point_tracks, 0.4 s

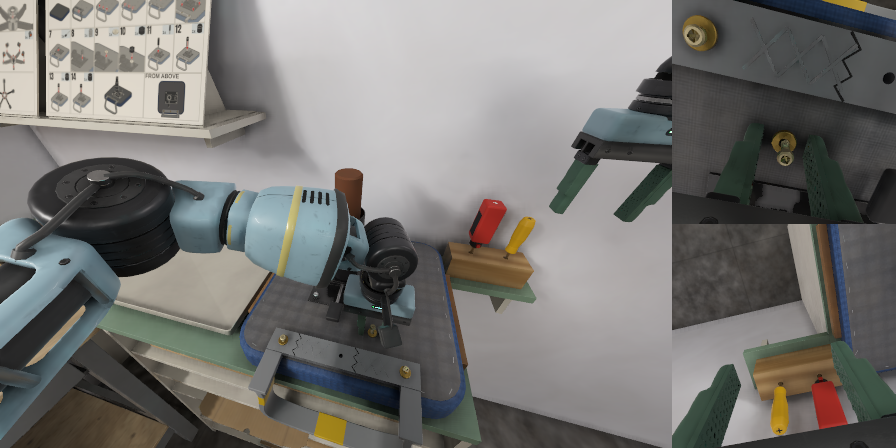R 363 -24 316, -1 81 59, -97 -15 19, 70. L 72 206 436, 0 82 57, -97 -14 20, 32. Base. Head 0 35. Camera 486, 0 -82 -57
0: (667.5, 112.8, 0.245)
1: (631.6, 210.7, 0.307)
2: (555.4, 202.1, 0.324)
10: (378.8, 288.9, 0.367)
11: (358.7, 325.9, 0.441)
12: (385.3, 332.2, 0.431)
base: (0.000, 0.000, 0.000)
head: (0.000, 0.611)

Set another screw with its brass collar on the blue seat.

0: (667.7, 112.8, 0.245)
1: (631.8, 210.7, 0.307)
2: (555.5, 202.1, 0.324)
10: (383.0, 280.9, 0.349)
11: (361.3, 321.0, 0.423)
12: (389.2, 327.5, 0.412)
head: (-0.002, 0.611)
